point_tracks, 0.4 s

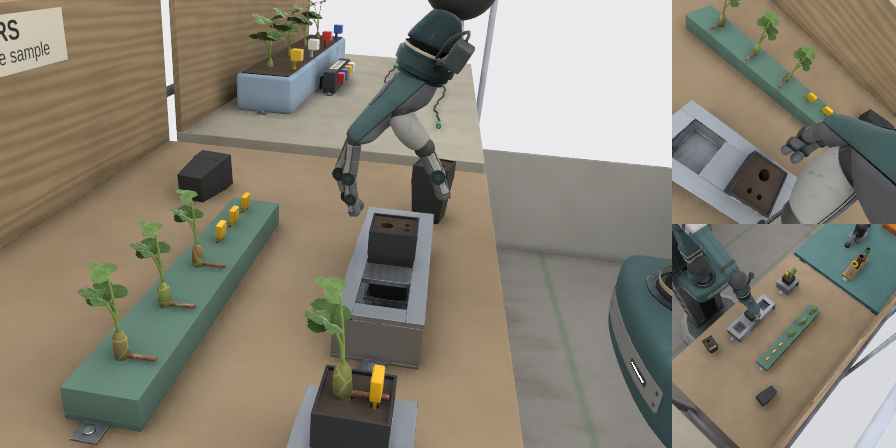R 69 -31 693, 25 92 31, -93 14 34, 88, tips 15 -5 124, 22 98 126, 4 98 125. Base. Camera 1199, 5 -91 -41
0: (370.7, 92.2, 0.655)
1: (442.1, 187.9, 0.674)
2: (350.9, 202.8, 0.711)
3: (0.015, -0.005, 0.124)
4: (0.022, 0.098, 0.126)
5: (0.004, 0.098, 0.125)
base: (0.000, 0.000, 0.000)

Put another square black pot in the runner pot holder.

0: (393.1, 74.7, 0.724)
1: (439.9, 169.1, 0.686)
2: (373.6, 179.7, 0.769)
5: (0.004, 0.099, 0.125)
